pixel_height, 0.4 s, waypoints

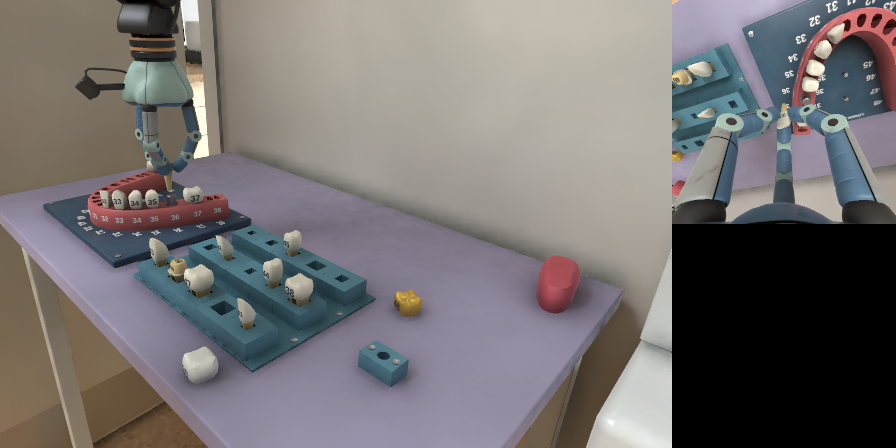R -249 209 689, 1 100 0, 2 0 100, 12, tips 0 -14 146, 12 6 147, -12 7 147. Base. Camera 335, 1 40 92, 100 -4 0

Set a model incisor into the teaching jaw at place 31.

R093156126500490501488t500504498i495497498m506497497 B500500500
